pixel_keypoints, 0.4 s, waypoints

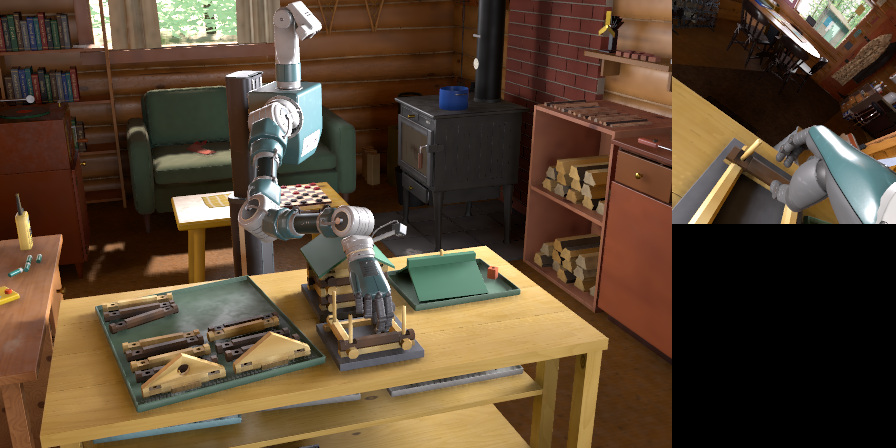R 90 209 1563, 4 95 32, 29 29 -91, 26, tips 15 27 124, 24 68 126, 6 67 125, -10 41 62, -22 40 56. Base. Camera 810, -2 -94 -34

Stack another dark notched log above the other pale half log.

R531539494530612492537624496t500500500i500500500m500500500r500500503l501499503 B500500500
